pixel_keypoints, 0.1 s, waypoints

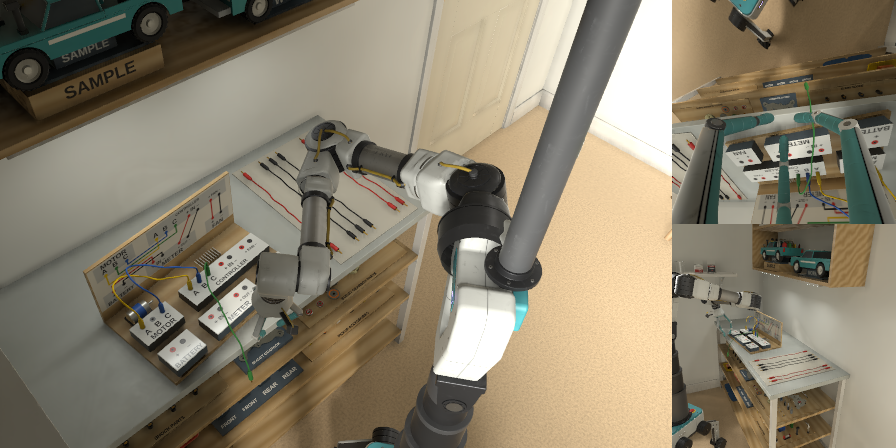R -154 227 1421, -14 46 88, -99 -3 -15, 36, tips 0 -24 200, 21 12 200, -21 12 200. Base. Camera 2107, 4 -68 -73

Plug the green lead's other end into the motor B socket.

R438669489444693489424684494t500501499i499500500m501500499 B500499500
